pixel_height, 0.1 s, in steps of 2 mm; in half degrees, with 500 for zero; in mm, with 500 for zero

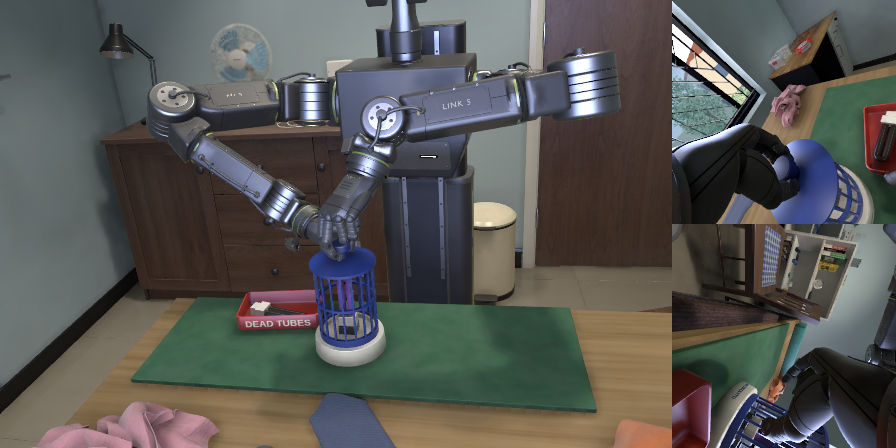R -27 488 925, 9 47 -88, 99 0 11, 30, tips 12 10 104, 13 68 105, 5 36 62, -9 34 55, -18 33 50. L -27 391 825, 0 100 0, 74 0 68, 16, tips 13 -25 103, 21 -54 105, 5 -53 105, -8 -36 47, -18 -35 43. Camera 1357, -4 39 92, 100 9 0

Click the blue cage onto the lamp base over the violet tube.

R346274434500500500501t500499500i500500500m500500500r500500500l499500499 L342249482499500500486t500498499i500501500m500501500r500500500l501501501
